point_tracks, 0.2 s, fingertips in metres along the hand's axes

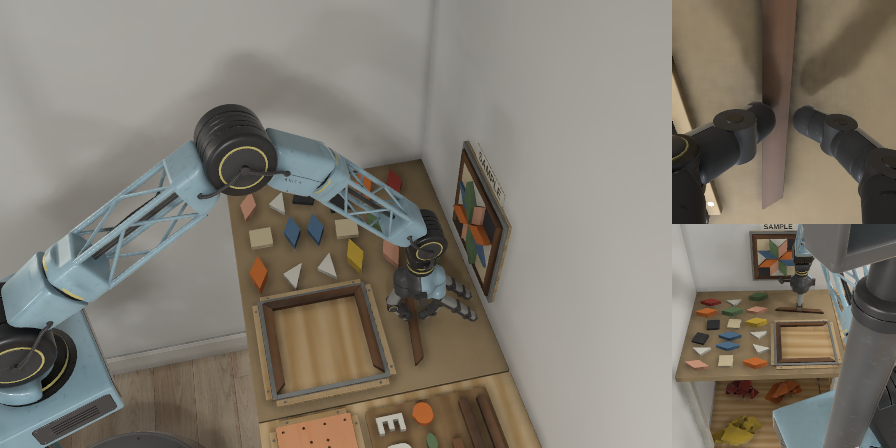R 185 206 1586, 3 66 75, 100 -8 2, 11, tips 0 -18 175, 30 124 157, 0 16 178, -30 125 157. Base. Camera 1376, -4 -65 -76
0: (417.9, 281.1, 1.496)
1: (408.1, 312.4, 1.586)
2: (421.6, 311.3, 1.586)
3 thumb: (0.000, -0.018, 0.175)
4 index: (0.030, 0.124, 0.157)
5 middle: (0.000, 0.016, 0.178)
6 ring: (-0.030, 0.125, 0.157)
base: (0.000, 0.000, 0.000)

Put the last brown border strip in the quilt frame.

0: (417.8, 281.6, 1.497)
1: (408.0, 312.8, 1.587)
2: (421.8, 311.7, 1.588)
3 thumb: (0.000, -0.019, 0.176)
4 index: (0.030, 0.125, 0.157)
5 middle: (0.000, 0.017, 0.178)
6 ring: (-0.030, 0.124, 0.157)
